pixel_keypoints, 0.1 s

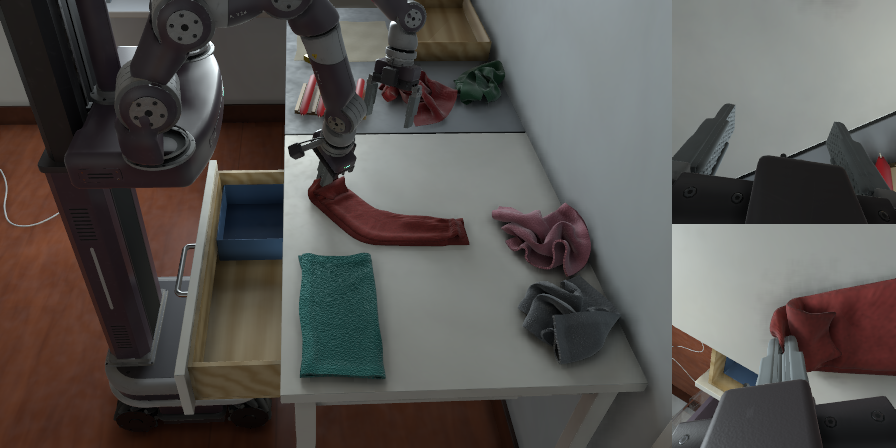R -24 -101 1354, -19 48 86, 54 78 -32, 4. L 121 -249 1431, -16 89 44, -85 -34 39, 94. Base. Camera 1015, 2 -74 -67

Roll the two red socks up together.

R505392491487424494495441495 L561260500530329499572347501
